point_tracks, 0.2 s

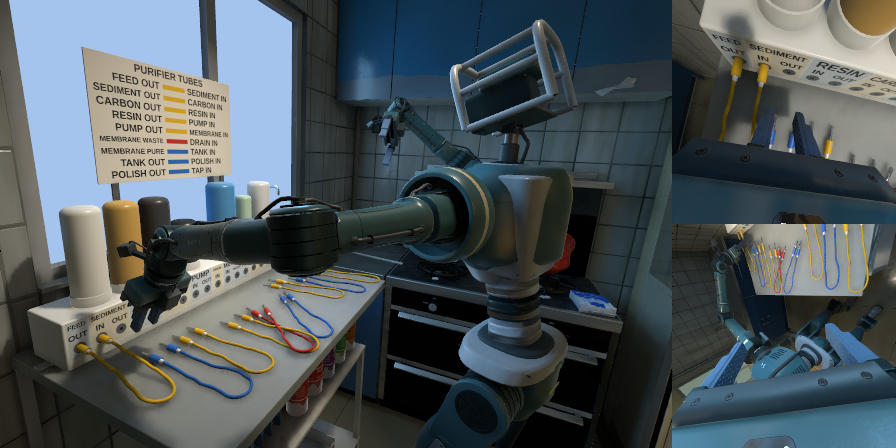R 159 -245 1090, -31 81 -50, 20 57 80, 110. L -387 197 679, -48 79 39, 42 -18 89, 26. Base. Camera 431, 4 -98 -22
0: (391.9, 123.5, 1.150)
1: (382.0, 132.1, 1.038)
2: (385.3, 162.1, 1.141)
10: (160.7, 277.2, 0.632)
11: (154.5, 315.1, 0.699)
12: (133.3, 325.1, 0.658)
base: (0.000, 0.000, 0.000)

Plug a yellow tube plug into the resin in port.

10: (191.9, 275.8, 0.653)
11: (183.2, 312.2, 0.721)
12: (164.3, 321.8, 0.680)
